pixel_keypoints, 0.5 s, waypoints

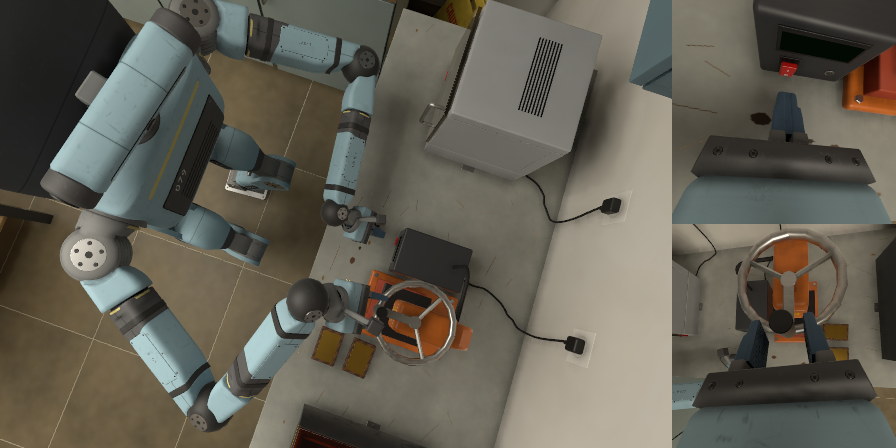R 80 178 810, 75 24 61, -21 97 -13, 45. L 124 28 1161, 74 34 58, -34 93 -12, 0. Camera 1207, 1 -13 -99

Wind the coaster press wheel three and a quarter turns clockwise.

R498618515544614512539642516 L512491500539519499542506500
